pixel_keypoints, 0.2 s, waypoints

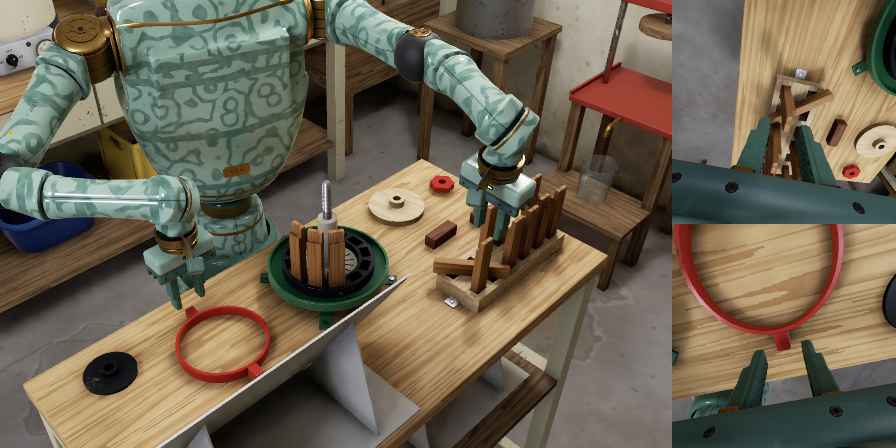R -262 127 1244, 1 79 61, -73 42 -54, 38. L 255 3 1165, 4 69 72, -69 -51 52, 30. Base. Camera 921, -1 -79 -61

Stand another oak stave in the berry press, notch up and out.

R343527500 L660429505640498505664521504 B500500500
